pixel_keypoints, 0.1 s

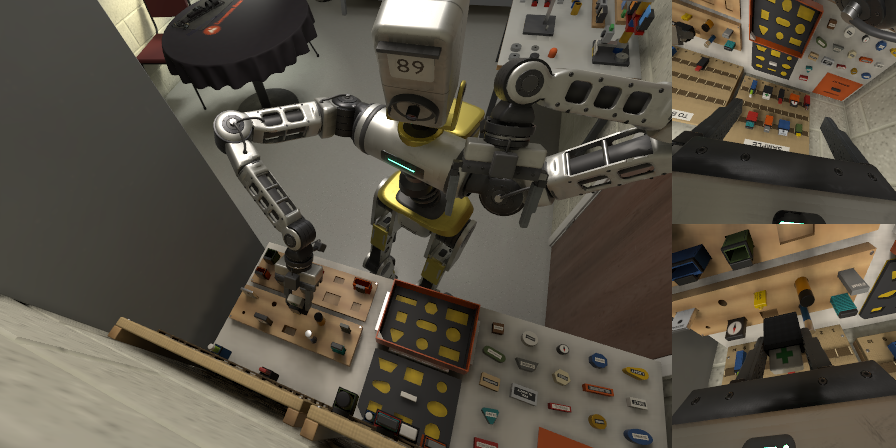R -98 204 871, -6 86 50, 92 24 -30, 46. L 258 -18 569, -4 89 45, 95 17 -26, 110. Base. Camera 969, -13 -53 -84

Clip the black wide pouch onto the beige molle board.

R446577486437625485457636488 L667379500 B500500500
